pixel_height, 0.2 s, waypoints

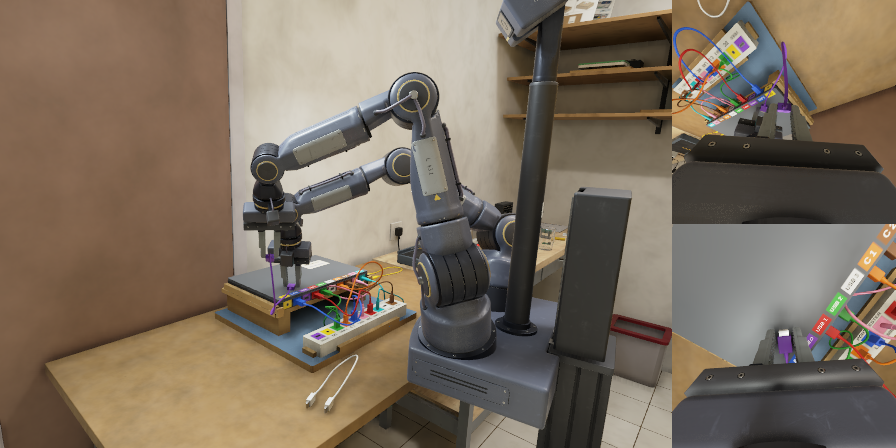R -113 407 1129, 3 97 26, 99 0 -11, 25. L -148 272 959, -5 94 34, -99 0 -15, 19. Base. Camera 543, 0 21 98, 100 -2 0

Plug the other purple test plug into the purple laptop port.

R291280139500500500497 L269250270500500500481 B500500500
